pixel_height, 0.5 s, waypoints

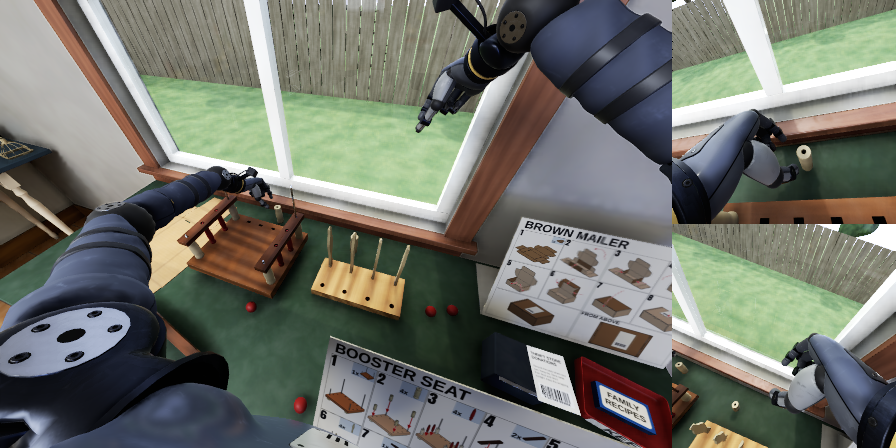R 180 189 491, -35 92 15, 31 -3 95, 25, tips 15 19 124, 15 74 125, 6 43 74, -10 40 66, -22 39 60. L -261 567 682, 38 93 0, -7 2 -100, 25, tips 15 -19 124, 15 -75 125, 6 -44 75, -10 -40 66, -22 -39 60. Base. Head 24 46. Camera 680, 0 71 70, 100 0 0

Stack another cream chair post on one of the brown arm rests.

R421119491500500500501t500500500i500500500m500501499r500500500l500501500 L277211054500500500499t500500500i500500500m500500500r500500501l501500499 B500500500
